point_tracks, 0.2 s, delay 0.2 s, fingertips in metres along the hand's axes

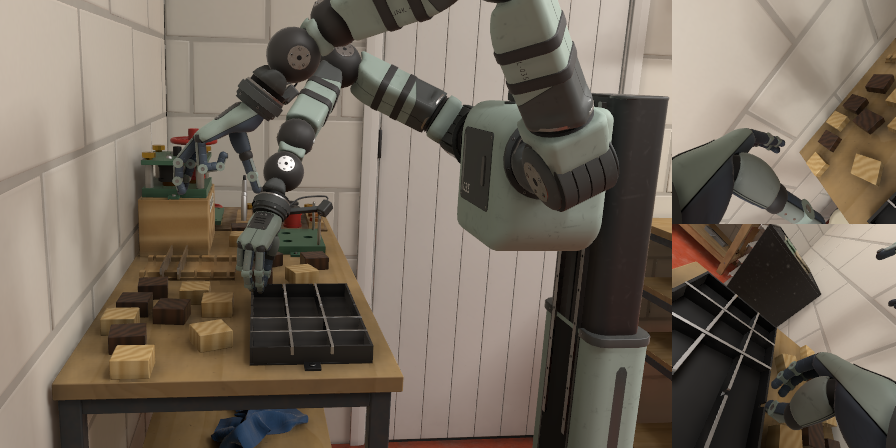R -126 98 1094, -8 98 19, -33 16 -93, 13, tips 12 27 104, 20 52 105, 5 53 105, -8 34 55. L -158 -52 901, -3 98 22, 99 0 12, 81, tips 13 11 103, 20 -89 104, 6 -89 105, -8 -34 56. Base. Camera 404, 3 -98 -22
0: (263.3, 210.9, 1.071)
1: (263.2, 279.9, 1.109)
2: (254.4, 284.7, 1.078)
3 thumb: (0.012, 0.027, 0.104)
4 index: (0.020, 0.052, 0.105)
5 middle: (0.005, 0.053, 0.105)
6 ring: (-0.008, 0.034, 0.055)
10: (218.0, 95.2, 0.875)
11: (256.0, 185.5, 0.906)
12: (181.0, 184.6, 0.895)
13 thumb: (0.013, 0.011, 0.103)
14 index: (0.020, -0.089, 0.104)
15 middle: (0.006, -0.089, 0.105)
16 ring: (-0.008, -0.034, 0.056)
base: (0.000, 0.000, 0.000)

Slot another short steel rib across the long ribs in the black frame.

0: (232.3, 201.0, 1.142)
1: (236.1, 266.3, 1.180)
2: (222.2, 269.5, 1.154)
3 thumb: (0.012, 0.026, 0.104)
5 middle: (0.005, 0.053, 0.106)
10: (218.3, 95.0, 0.875)
11: (256.2, 185.3, 0.906)
12: (181.2, 184.4, 0.895)
13 thumb: (0.013, 0.010, 0.103)
14 index: (0.019, -0.089, 0.104)
16 ring: (-0.008, -0.033, 0.056)
